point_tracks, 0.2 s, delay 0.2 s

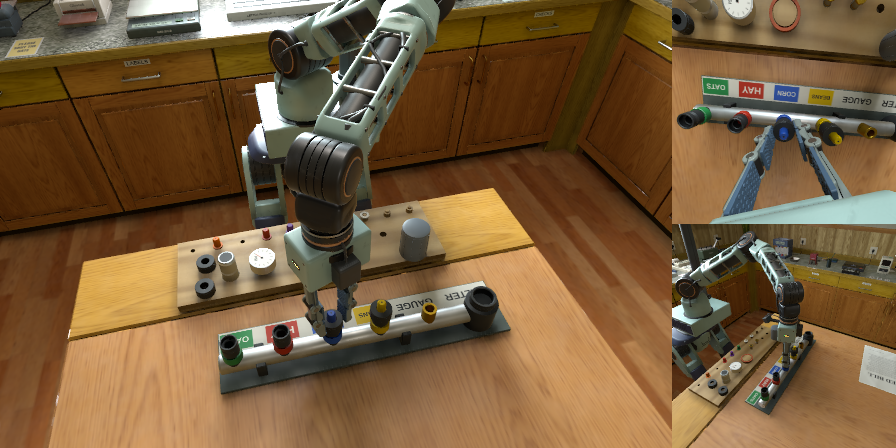R -7 138 688, 2 70 71, 83 -41 38, 33. Base. Camera 694, -2 -70 -71
0: (328.1, 263.3, 0.603)
1: (315.5, 323.0, 0.678)
2: (345.1, 306.0, 0.698)
base: (0.000, 0.000, 0.000)

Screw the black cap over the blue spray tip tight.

0: (328.0, 263.2, 0.603)
1: (315.5, 319.3, 0.683)
2: (345.1, 309.2, 0.694)
